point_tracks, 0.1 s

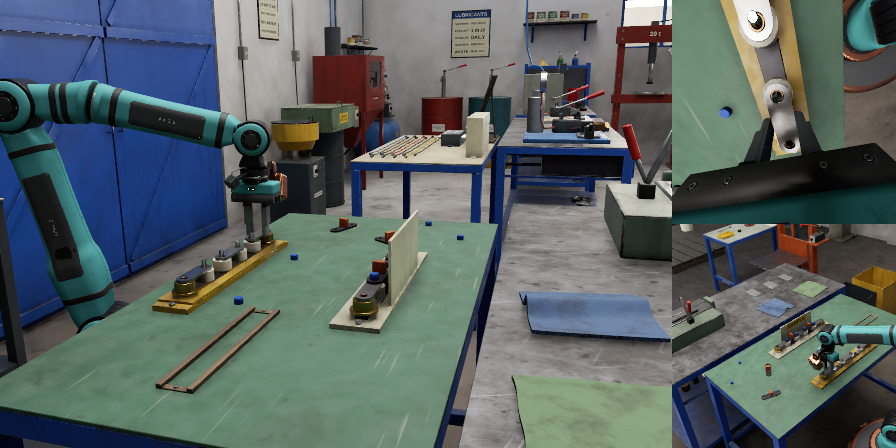R -190 16 1504, 2 97 23, -95 -5 31, 31. Base. Camera 429, -2 -97 -24
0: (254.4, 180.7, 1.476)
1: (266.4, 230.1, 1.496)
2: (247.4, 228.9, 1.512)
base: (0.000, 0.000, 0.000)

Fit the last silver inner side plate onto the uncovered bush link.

0: (254.5, 182.4, 1.476)
1: (264.8, 231.6, 1.498)
2: (249.2, 230.6, 1.511)
